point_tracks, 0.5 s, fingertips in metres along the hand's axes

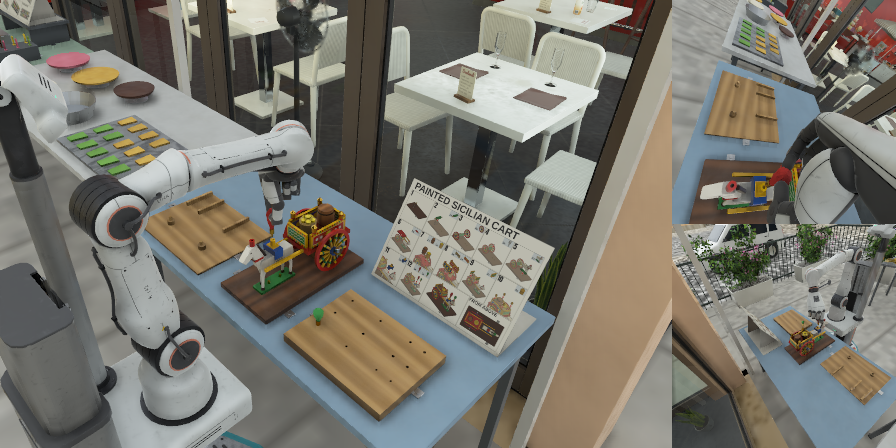R -161 -16 1435, -4 85 52, -26 -51 82, 9, tips 24 44 154, 25 85 156, 9 64 89, -14 60 80, -31 59 72. Base. Camera 1048, 3 -81 -59
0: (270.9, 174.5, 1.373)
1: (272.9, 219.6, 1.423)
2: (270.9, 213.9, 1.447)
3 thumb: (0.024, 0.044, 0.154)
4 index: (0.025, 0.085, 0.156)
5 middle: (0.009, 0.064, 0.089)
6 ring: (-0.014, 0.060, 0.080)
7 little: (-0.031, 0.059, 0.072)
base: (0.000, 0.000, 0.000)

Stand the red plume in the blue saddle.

0: (271.1, 177.0, 1.377)
1: (273.1, 220.9, 1.432)
2: (271.8, 216.9, 1.448)
3 thumb: (0.025, 0.052, 0.151)
4 index: (0.027, 0.077, 0.153)
6 ring: (-0.015, 0.060, 0.080)
7 little: (-0.030, 0.059, 0.072)
